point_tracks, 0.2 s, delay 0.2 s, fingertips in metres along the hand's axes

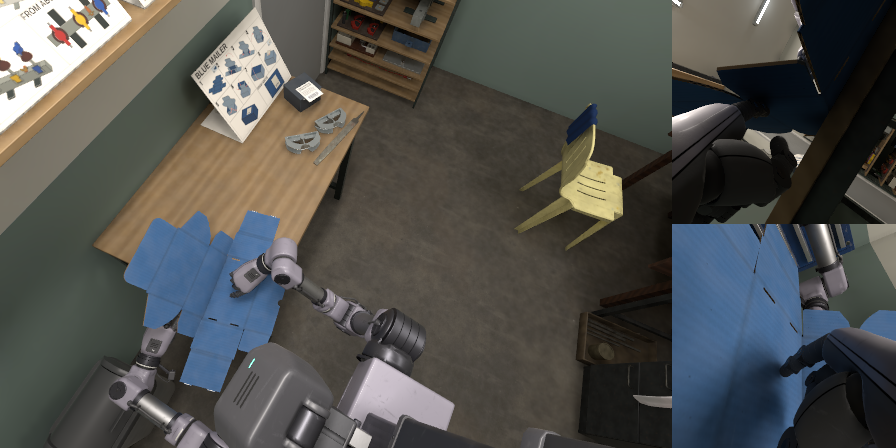R -305 185 1103, -52 10 85, -60 67 -45, 69, tips 15 -12 123, 26 101 125, 5 44 74, -11 40 66, -27 38 60. L -508 281 1076, -1 -62 79, -52 67 52, 0, tips 33 -78 96, 30 -141 100, 5 -40 64, -11 -38 58, -27 -36 55. Base. Camera 1940, 10 -42 -90
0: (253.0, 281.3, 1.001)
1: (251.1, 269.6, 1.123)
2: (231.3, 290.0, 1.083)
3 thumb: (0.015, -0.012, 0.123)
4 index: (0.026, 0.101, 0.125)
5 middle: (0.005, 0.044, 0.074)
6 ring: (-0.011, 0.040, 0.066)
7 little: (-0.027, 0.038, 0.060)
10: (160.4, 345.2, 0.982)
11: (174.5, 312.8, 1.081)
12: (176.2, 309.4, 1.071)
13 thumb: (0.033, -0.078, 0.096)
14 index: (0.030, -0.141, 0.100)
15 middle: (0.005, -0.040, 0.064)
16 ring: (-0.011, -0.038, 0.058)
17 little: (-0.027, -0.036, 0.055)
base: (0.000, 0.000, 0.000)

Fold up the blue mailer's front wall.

0: (253.4, 282.2, 1.008)
1: (250.2, 272.3, 1.127)
2: (233.9, 289.2, 1.094)
3 thumb: (0.020, -0.001, 0.127)
4 index: (0.025, 0.091, 0.127)
6 ring: (-0.012, 0.040, 0.066)
7 little: (-0.027, 0.038, 0.059)
10: (156.8, 360.2, 1.003)
11: (166.4, 326.9, 1.100)
12: (167.8, 323.4, 1.090)
14 index: (0.030, -0.145, 0.095)
17 little: (-0.026, -0.036, 0.055)
